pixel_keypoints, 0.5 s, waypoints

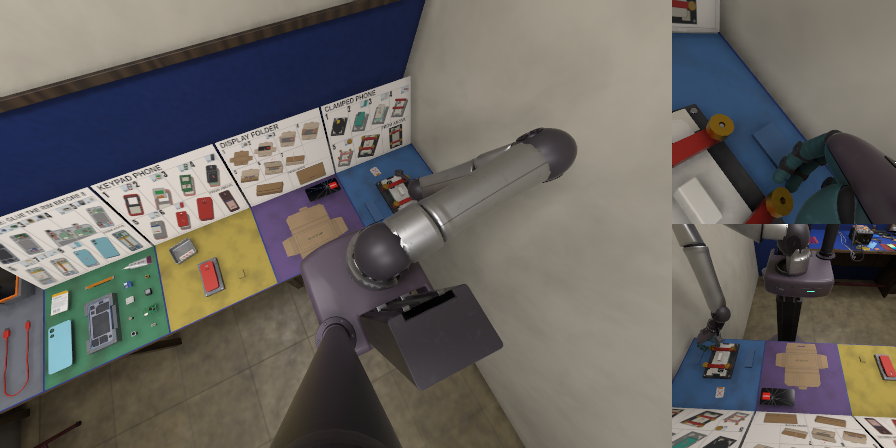R 359 -133 987, 3 35 94, 70 -68 23, 39, tips 15 20 124, 24 74 126, 6 74 125, -10 40 66, -22 39 59. Base. Camera 932, 0 -36 -93

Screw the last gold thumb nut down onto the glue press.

R591433499581458501580448498t500515500i500486500m500489500r500500500l500500500 B500500500
